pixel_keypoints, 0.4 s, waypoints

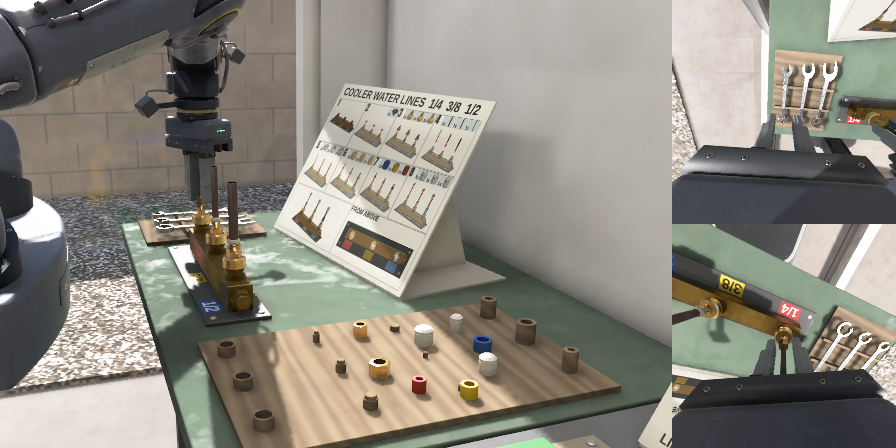R -216 -48 1139, -1 97 25, -75 -18 64, 23. L -265 -166 1328, -1 97 25, 35 24 -91, 24. Base. Camera 1131, 1 -97 -26

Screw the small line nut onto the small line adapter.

R362342500370456504359452496 B500500500
